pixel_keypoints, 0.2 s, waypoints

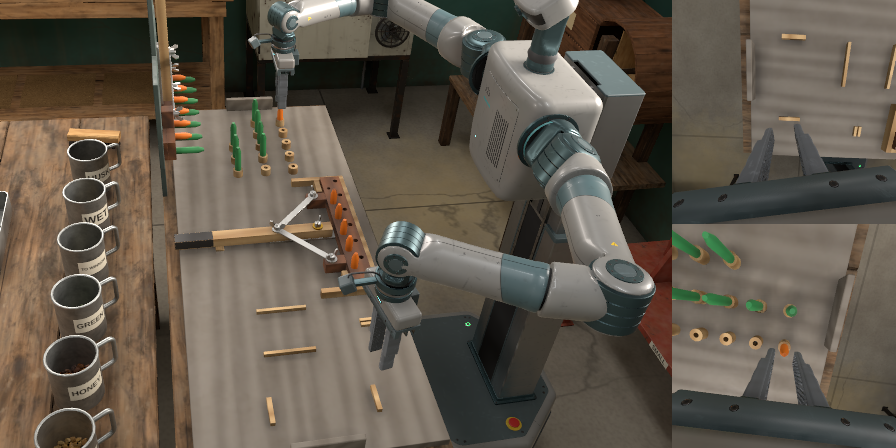R -161 -359 2129, -8 76 64, -21 -64 74, 30. L 82 236 1325, -8 76 65, -39 -62 68, 34. Base. Camera 1204, 8 -76 -64

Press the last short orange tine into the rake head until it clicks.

R445268505445329505442316505 L552625500 B500500500
